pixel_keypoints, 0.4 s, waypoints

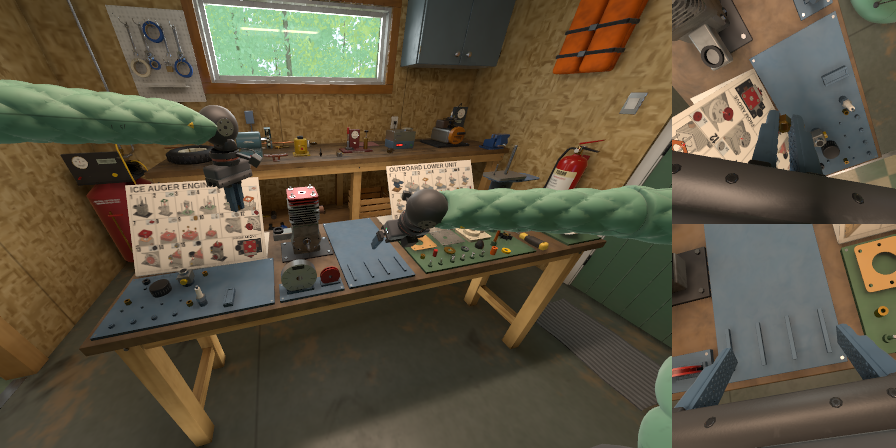R 171 55 683, -14 43 89, 97 -13 22, 106. L -280 -52 634, 0 87 50, -43 45 -79, 12. Base. Camera 517, 0 -86 -50

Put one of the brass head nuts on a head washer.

R571501500 L429386561434451560436446551 B500500500
